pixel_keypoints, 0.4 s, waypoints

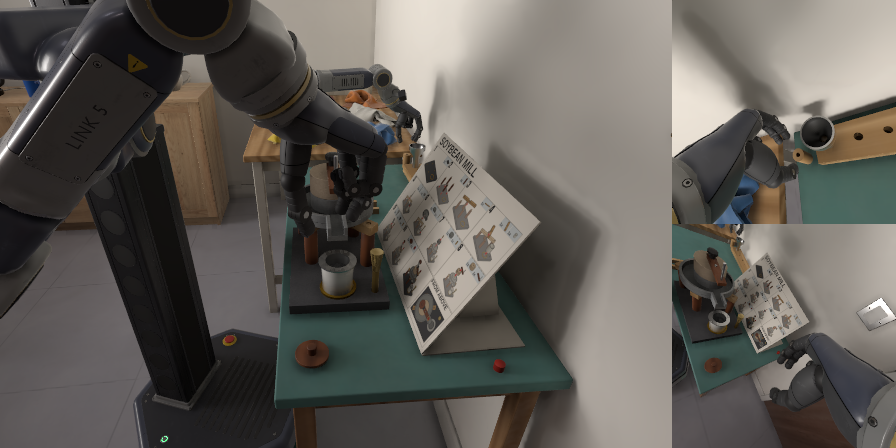R -8 -10 410, 1 86 51, 75 -34 56, 38, tips 15 20 125, 24 73 126, 6 73 125, -10 40 66, -21 39 59. L 247 -296 1379, 0 86 50, -93 19 -32, 40, tips 15 -20 124, 24 -74 125, 6 -75 125, -10 -40 67, -21 -39 60. Base. Camera 1301, -1 -86 -51

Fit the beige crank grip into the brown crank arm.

R489306500467500497513470503t500499500r500500500l499500499 L573341525562393524577390525t500500500i500499500r500500500l500500500
